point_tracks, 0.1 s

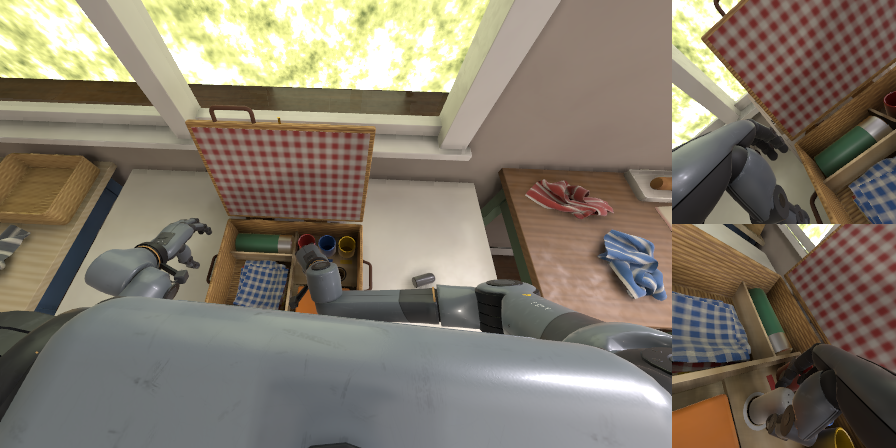R -75 132 772, 11 40 91, -52 -76 39, 19, tips 17 20 124, 25 66 125, 6 45 63, -14 43 56. L -364 62 665, 1 36 93, -5 93 -36, 76, tips 17 -1 123, 28 -92 125, 6 -93 124, -17 -93 121. Base. Head 6 63. Camera 1600, 0 -46 -89
0: (301.8, 254.7, 0.662)
1: (313.7, 270.8, 0.764)
2: (307.6, 260.4, 0.779)
3: (0.017, 0.020, 0.124)
4: (0.025, 0.066, 0.125)
5: (0.006, 0.045, 0.063)
6: (-0.014, 0.043, 0.056)
10: (170.5, 231.3, 0.553)
11: (194.0, 264.0, 0.648)
12: (203.0, 229.4, 0.682)
13: (0.017, -0.001, 0.123)
14: (0.028, -0.092, 0.125)
15: (0.006, -0.093, 0.124)
16: (-0.017, -0.093, 0.121)
base: (0.000, 0.000, 0.000)
head: (0.101, 1.098)

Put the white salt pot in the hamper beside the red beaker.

0: (302.0, 255.4, 0.667)
1: (312.6, 269.2, 0.772)
2: (308.9, 262.9, 0.781)
3: (0.020, 0.032, 0.122)
4: (0.024, 0.055, 0.122)
6: (-0.013, 0.043, 0.056)
16: (-0.017, -0.094, 0.121)
